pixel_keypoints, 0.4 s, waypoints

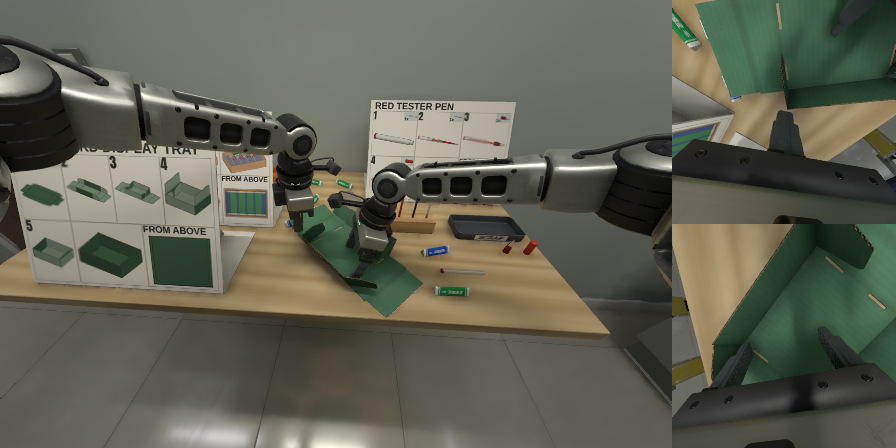R 38 81 519, -30 74 61, -2 -64 77, 91. L -88 4 520, -8 72 69, 30 68 -67, 0. Base. Head 0 40. Camera 412, 0 -77 -64

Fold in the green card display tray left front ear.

R536494503517582499514525508 L460435505463507498461495508 B500500500
